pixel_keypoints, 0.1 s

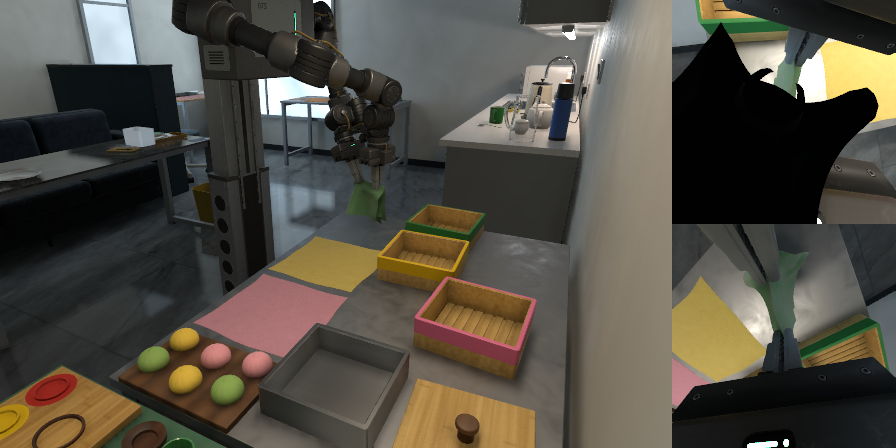R 127 -119 1324, 1 93 38, 76 -25 60, 3. L 74 -145 1380, 32 95 -1, -76 25 -60, 2. Base. Camera 548, -1 -93 -38

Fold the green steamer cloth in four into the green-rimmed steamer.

R542382490536442489544439491 L515377499521431494529428496
